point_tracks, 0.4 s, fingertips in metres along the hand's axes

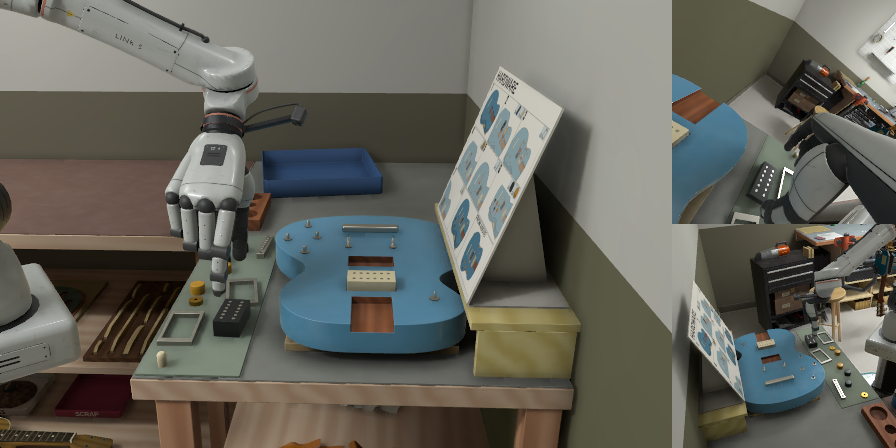R -159 61 1002, 0 94 35, -10 35 -93, 65, tips 22 9 176, 21 128 178, 9 62 105, -14 57 94, -30 55 84. Base. Camera 512, 0 -94 -35
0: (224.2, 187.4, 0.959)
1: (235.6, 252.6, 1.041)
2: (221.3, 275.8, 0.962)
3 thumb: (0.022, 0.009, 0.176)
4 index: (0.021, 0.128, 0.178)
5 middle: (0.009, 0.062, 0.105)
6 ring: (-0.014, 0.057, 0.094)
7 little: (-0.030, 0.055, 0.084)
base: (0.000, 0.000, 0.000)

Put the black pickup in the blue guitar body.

0: (224.7, 200.4, 0.966)
1: (235.1, 265.7, 1.042)
2: (223.0, 286.4, 0.974)
3 thumb: (0.022, 0.018, 0.177)
4 index: (0.022, 0.115, 0.178)
5 middle: (0.009, 0.062, 0.104)
6 ring: (-0.014, 0.057, 0.093)
7 little: (-0.030, 0.056, 0.083)
